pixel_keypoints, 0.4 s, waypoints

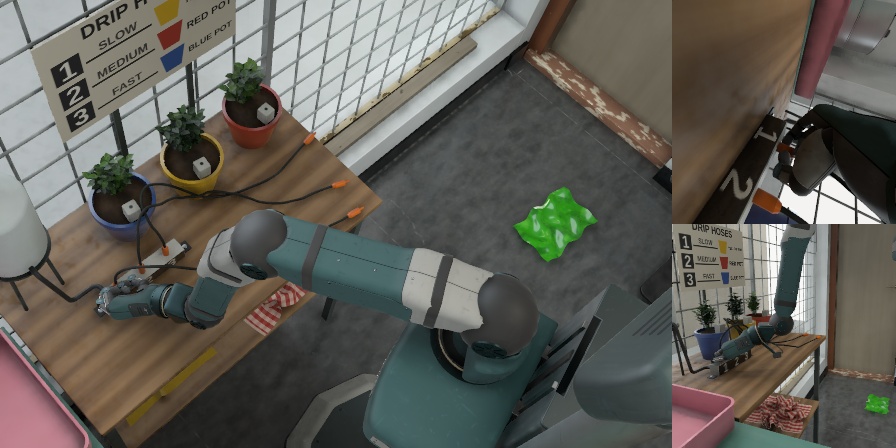R -438 118 1517, -52 -47 72, -84 43 -32, 0, tips 15 37 104, 18 60 109, 6 37 69. Camera 1487, 12 -46 -88

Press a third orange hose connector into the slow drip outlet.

R300637498288582499273593497t500487501i498512498m501503503
